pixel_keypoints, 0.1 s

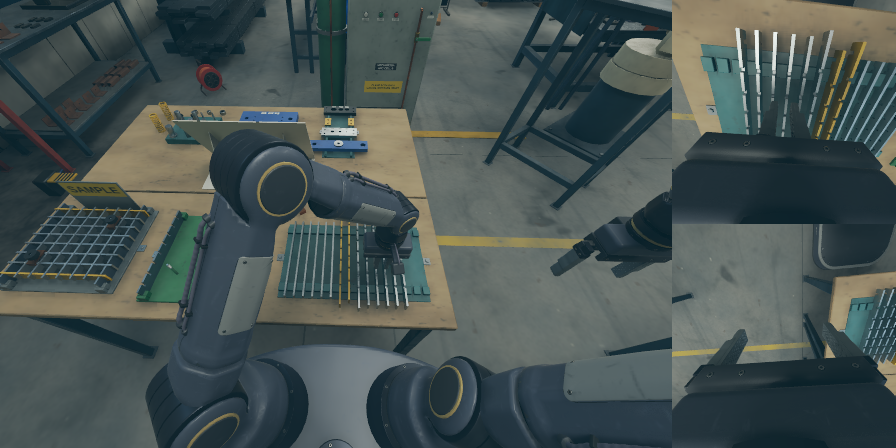R 497 90 511, 0 60 80, -100 -2 2, 110. L 123 109 710, 0 59 80, -100 -3 2, 17. Base. Camera 722, 0 -60 -80

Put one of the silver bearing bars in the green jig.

R809515500 L571527497554562498568562498 B500500500
